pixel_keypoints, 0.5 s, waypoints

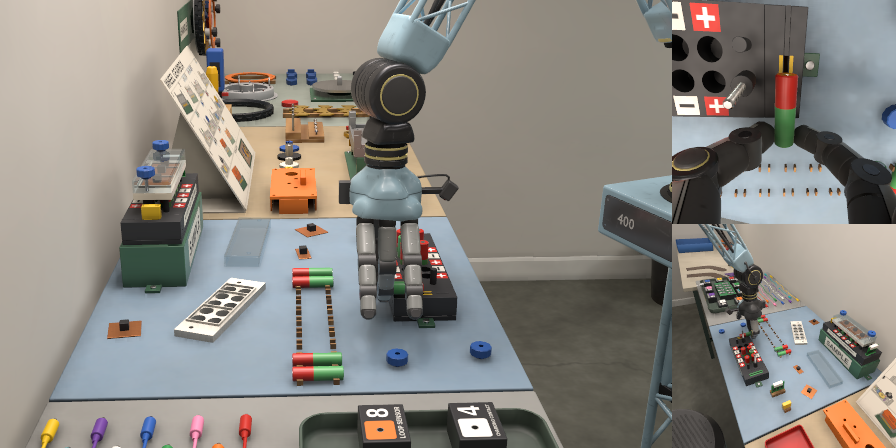R 68 85 1209, -1 95 30, 4 30 -95, 15, tips 0 -20 176, 30 121 160, 0 18 178, -30 121 160. Camera 558, 0 -94 -35

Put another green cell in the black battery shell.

R548434491549551485550558497t500502499i500495504m500497499r500496503
